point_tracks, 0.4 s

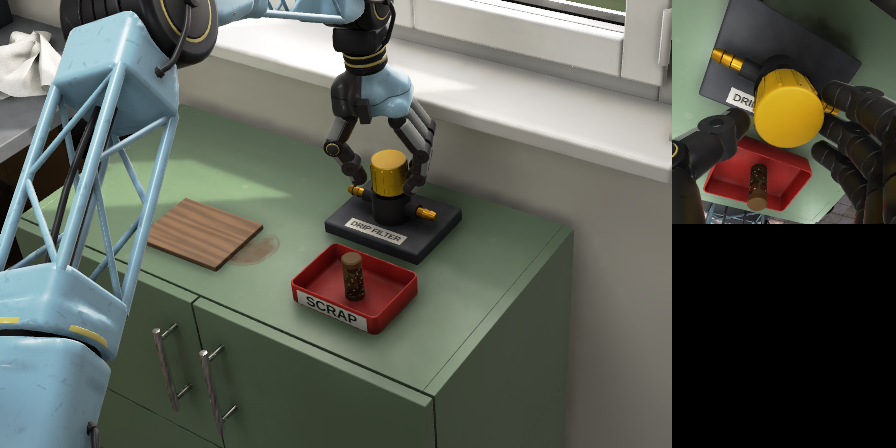R 73 -78 1595, 17 80 57, 97 -3 -26, 57, tips 0 -42 175, 30 39 179, 0 39 178, -30 38 178. Camera 1815, -9 -79 -60
0: (372.0, 99.3, 1.526)
1: (359.0, 171.1, 1.605)
2: (410.6, 169.0, 1.585)
3: (0.000, -0.042, 0.175)
4: (0.030, 0.039, 0.179)
5: (0.000, 0.039, 0.178)
6: (-0.030, 0.038, 0.178)

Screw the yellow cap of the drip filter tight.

0: (375.9, 105.7, 1.514)
1: (369.3, 182.3, 1.585)
2: (412.2, 157.6, 1.605)
3: (0.000, -0.041, 0.175)
4: (0.030, 0.040, 0.178)
6: (-0.030, 0.039, 0.179)
